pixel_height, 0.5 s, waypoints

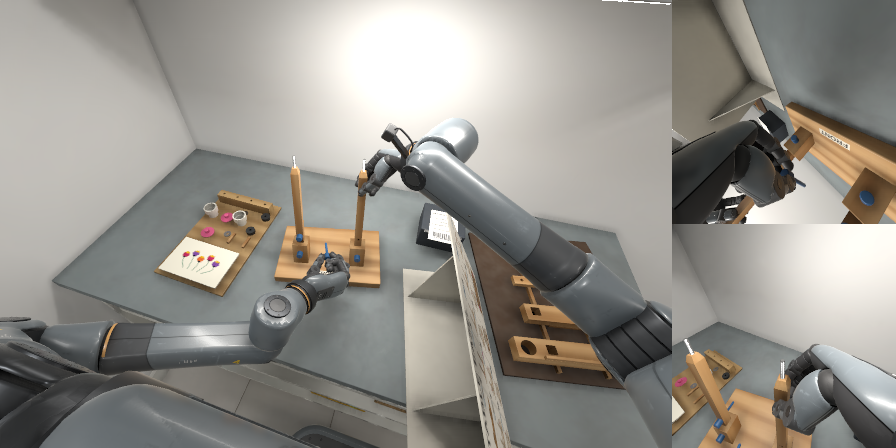R 61 427 482, -59 80 -9, 7 17 98, 11, tips 17 34 122, 25 61 124, 6 62 124, -13 55 120. L -20 554 373, -6 24 97, -95 -31 2, 5, tips 17 -35 123, 24 -57 124, 6 -57 125, -14 -43 56. Base. Head 17 49. Camera 685, 0 75 66, 100 0 0

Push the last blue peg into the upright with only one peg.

R362188253499498500489t507540477i498472487m500486494r500501501 L355255122508525520495t503477491i499511496m500515492r500500500 B500500500 E500500
